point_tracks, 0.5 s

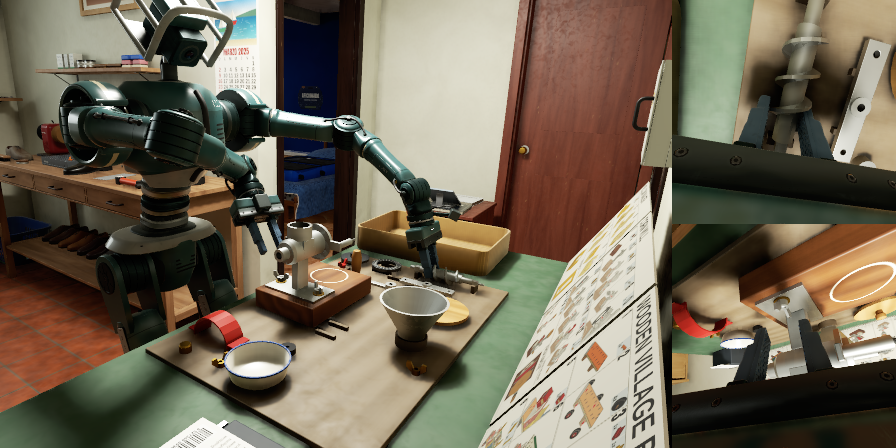R -145 51 1002, 39 86 -32, 80 -14 59, 33. L 246 120 1145, 22 97 8, -57 20 -79, 31. Base. Camera 450, 3 -96 -27
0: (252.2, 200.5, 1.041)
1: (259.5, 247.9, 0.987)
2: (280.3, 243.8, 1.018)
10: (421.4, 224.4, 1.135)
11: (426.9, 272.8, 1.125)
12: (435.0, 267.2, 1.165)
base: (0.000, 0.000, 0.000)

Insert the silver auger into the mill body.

0: (252.3, 200.6, 1.041)
1: (259.6, 248.0, 0.987)
2: (280.4, 243.9, 1.018)
10: (421.9, 215.4, 1.129)
11: (430.0, 262.3, 1.131)
12: (433.1, 260.2, 1.147)
